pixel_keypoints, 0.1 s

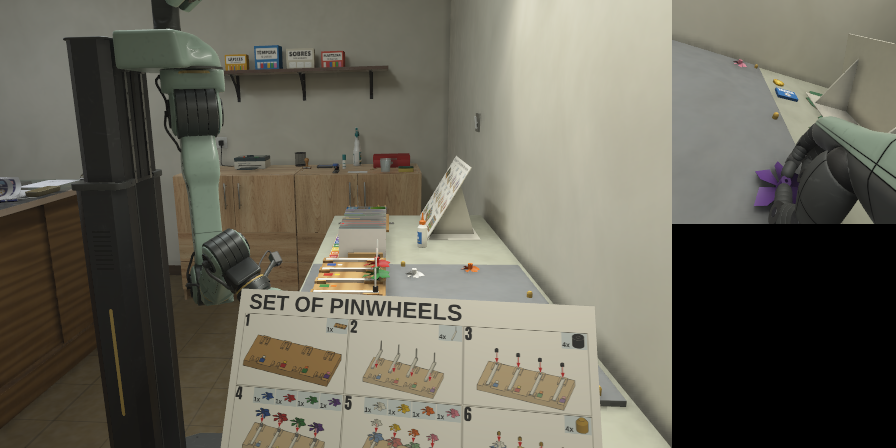R -50 265 981, 21 92 32, 74 7 -67, 1, tips 22 40 128, 25 68 130, 8 52 86, -13 48 77. Base. Camera 498, -2 -97 -22

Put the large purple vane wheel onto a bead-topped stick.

R460611506472694504478697508t501506498i501496498m500500496r500500498 B500500500
